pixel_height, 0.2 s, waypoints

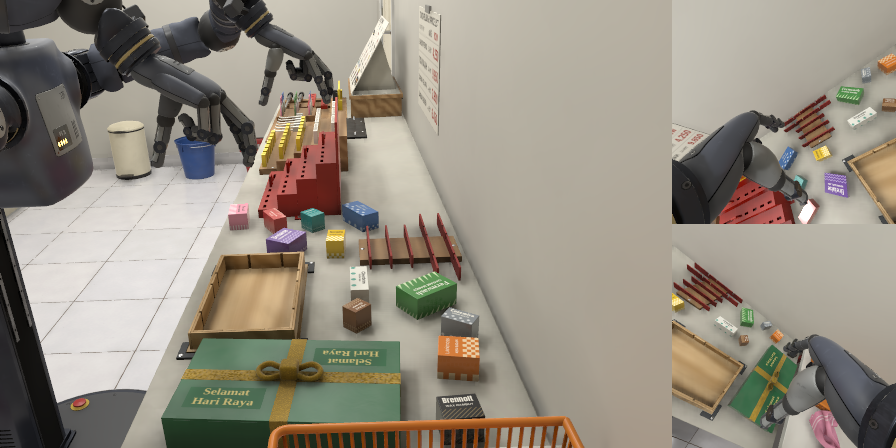R -182 212 757, 0 100 0, 100 0 2, 96, tips 15 -12 123, 23 106 124, 6 106 125, -10 40 66, -21 39 60. L -86 212 1130, 0 100 0, -100 0 -2, 96, tips 15 12 123, 23 -106 124, 6 -106 125, -10 -40 66, -21 -39 60. Base. Camera 535, -2 38 92, 100 4 0

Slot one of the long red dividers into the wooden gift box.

R200155324500500500500t500500500i500500500m500500500r500500500l500500500 L293096325500500500500t500500500i500500500m500500500r500500500l500500500 B534499481
